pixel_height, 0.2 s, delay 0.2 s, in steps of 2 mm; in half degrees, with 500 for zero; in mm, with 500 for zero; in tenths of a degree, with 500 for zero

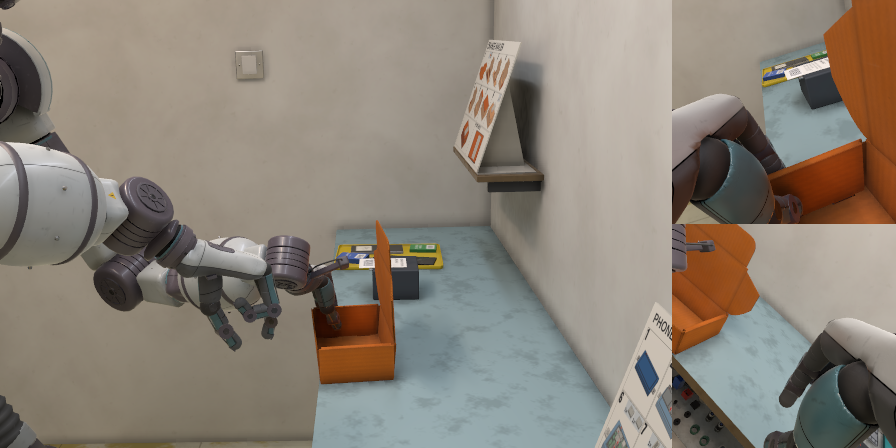R -142 433 1085, 17 98 4, 94 -17 31, 16, tips 22 33 153, 23 84 155, 9 54 93. L -24 584 1530, 30 93 23, 5 22 -97, 0, tips 25 -43 152, 25 -68 154, 9 -58 78. Base. Camera 1388, -1 24 97, 100 3 0

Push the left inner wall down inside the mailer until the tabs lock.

R251332477500500500501t500500500i500500500m500500500 L334323396493498511500t498490497i501510497m500503501 B500500500
